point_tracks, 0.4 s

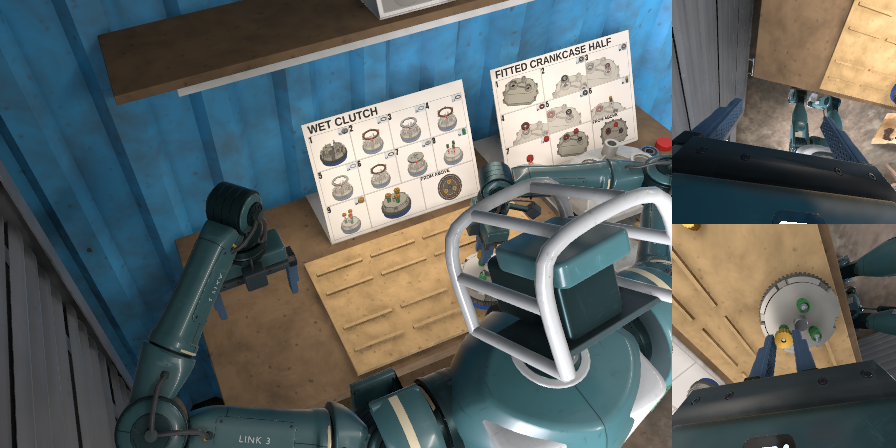R 319 61 1320, 6 68 73, 14 72 -68, 24. L -126 119 983, 6 68 73, 92 -32 22, 110. Base. Camera 1126, -6 -68 -73
0: (489.1, 212.7, 1.232)
1: (479.1, 243.7, 1.335)
2: (485.3, 258.8, 1.305)
10: (244.3, 248.6, 0.896)
11: (294.7, 282.9, 0.998)
12: (218.4, 311.1, 0.969)
base: (0.000, 0.000, 0.000)

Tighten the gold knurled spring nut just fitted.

0: (489.9, 212.7, 1.231)
1: (487.8, 246.4, 1.327)
2: (478.4, 255.7, 1.311)
10: (244.7, 248.5, 0.895)
11: (295.0, 282.8, 0.997)
12: (218.6, 311.0, 0.968)
